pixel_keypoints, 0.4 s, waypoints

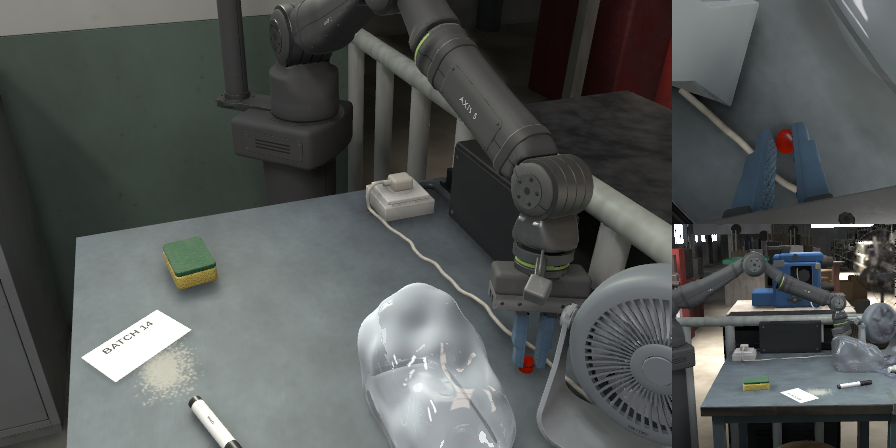R 247 169 791, -1 95 32, -100 -4 8, 16. Camera 579, -1 -86 -51

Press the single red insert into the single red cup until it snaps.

R699557529702694505679692504
